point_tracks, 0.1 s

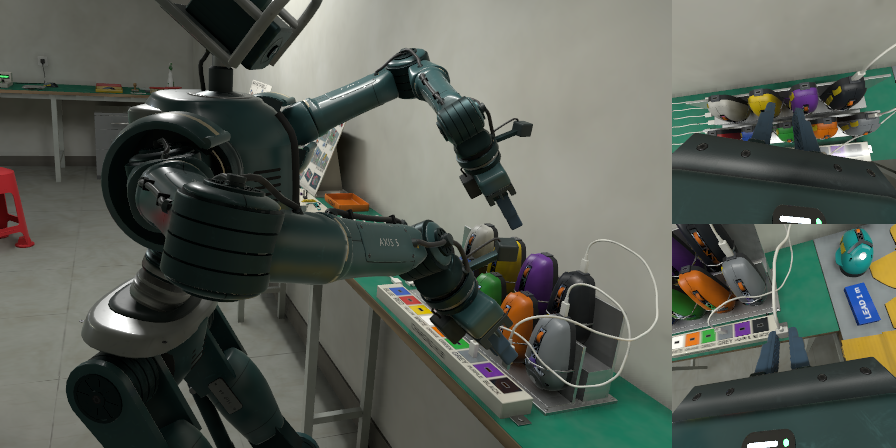R 223 169 807, 60 66 46, 36 29 -89, 15. L 306 -13 1046, 52 72 45, 4 51 -86, 26. Base. Camera 1307, 7 -96 -28
0: (455.6, 294.6, 0.752)
1: (493.1, 342.4, 0.823)
2: (508.7, 354.8, 0.792)
10: (482.2, 162.6, 0.992)
11: (514.2, 222.2, 1.027)
12: (506.5, 209.1, 1.066)
base: (0.000, 0.000, 0.000)

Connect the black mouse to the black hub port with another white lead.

0: (450.6, 294.0, 0.797)
1: (489.6, 341.7, 0.861)
2: (497.9, 348.4, 0.843)
10: (467.8, 154.6, 1.035)
11: (493.8, 214.3, 1.073)
12: (490.6, 200.5, 1.110)
